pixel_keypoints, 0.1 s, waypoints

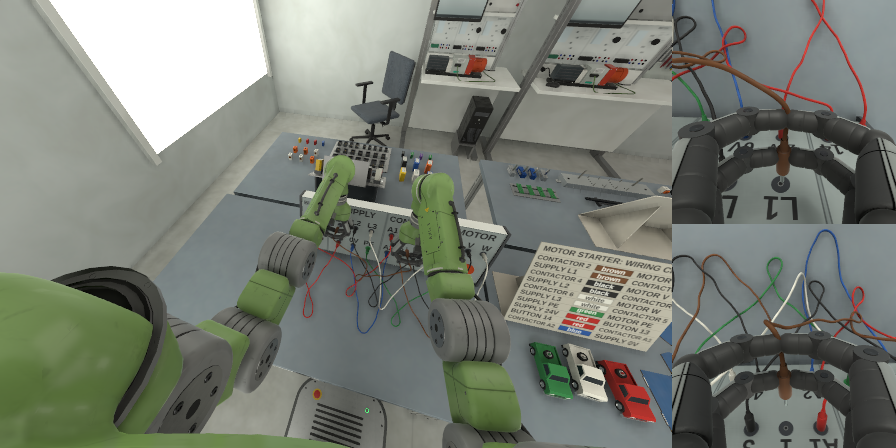R 220 115 698, -5 78 62, -97 -19 16, 0, tips 18 -7 128, 18 4 128, -18 11 131, -18 -11 131. L -3 43 801, -5 78 62, -97 -19 16, 0, tips 18 7 129, 18 -4 128, -18 -11 130, -18 11 130. Base. Head 14 50. Camera 1668, 0 -64 -77

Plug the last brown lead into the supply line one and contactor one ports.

R580510500t500506497i500491494m500484491r500516491 L502475521t500494496i500510493m500514492r500486492 B500499499
